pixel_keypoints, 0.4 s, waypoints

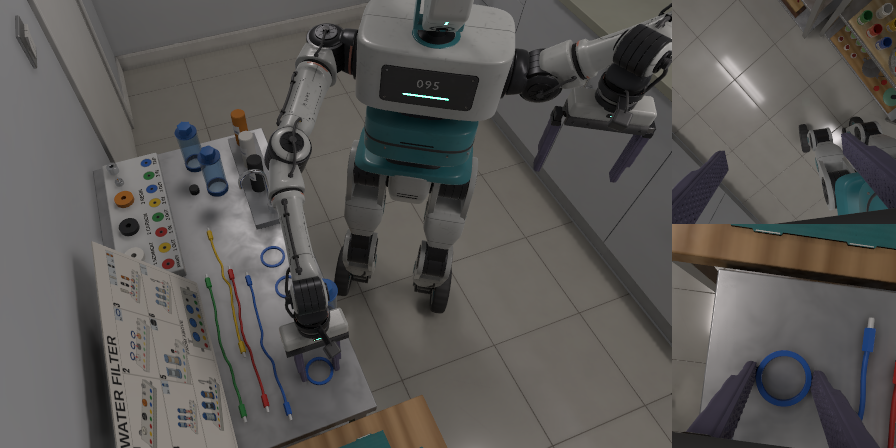R -36 313 1125, 5 71 70, -94 27 -20, 63. L 452 -105 979, 0 58 81, -98 -16 11, 128. Base. Camera 1962, 0 -58 -81

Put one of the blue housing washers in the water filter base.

R478667498498705497466721499 B500500500
